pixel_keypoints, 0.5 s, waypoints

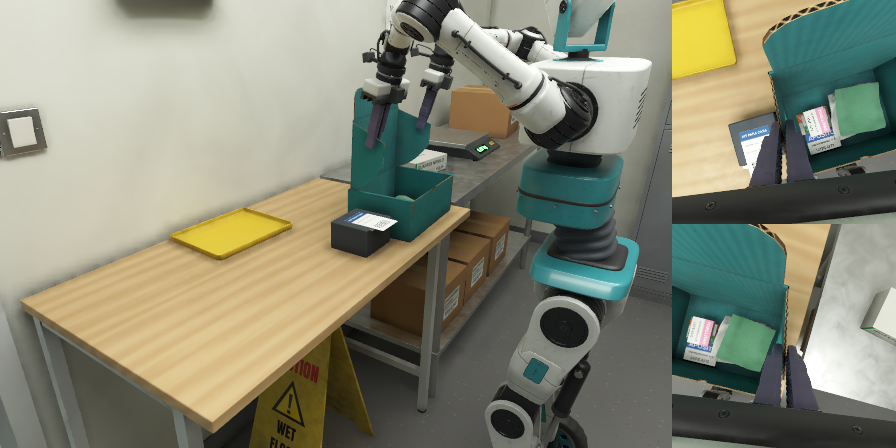R 259 -303 1458, -23 85 48, 46 -35 82, 7. L 95 -210 1241, -19 83 53, 68 -28 68, 6. Base. Camera 536, -1 -92 -38

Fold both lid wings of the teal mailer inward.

R592295484577354488584351490 L552309518542373516537378508 B500500500
